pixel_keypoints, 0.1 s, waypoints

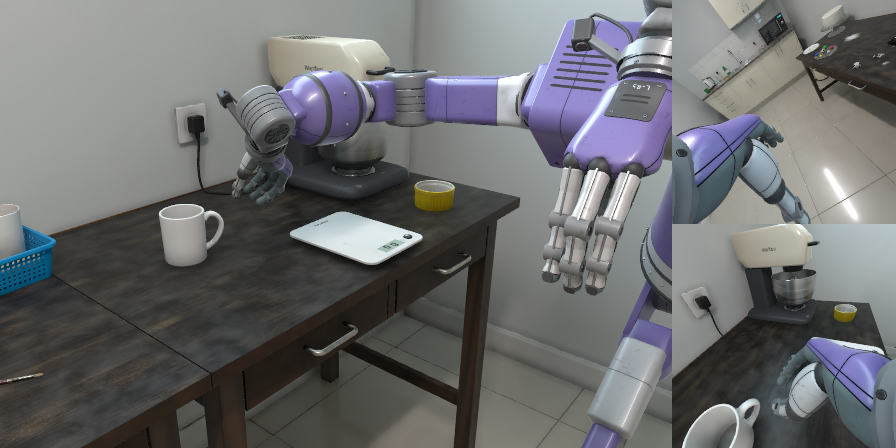R -162 -59 1097, -55 66 51, 56 -16 81, 20, tips 15 29 124, 21 65 125, 4 65 125, -12 65 122. L 210 19 510, 1 93 37, 66 -29 70, 96, tips 15 12 123, 21 -106 124, 4 -106 125, -13 -107 122. Camera 489, -1 -93 -37

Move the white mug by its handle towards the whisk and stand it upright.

R431406526392477526405473522t500500500i500500499m500500500r500500500 L772317500
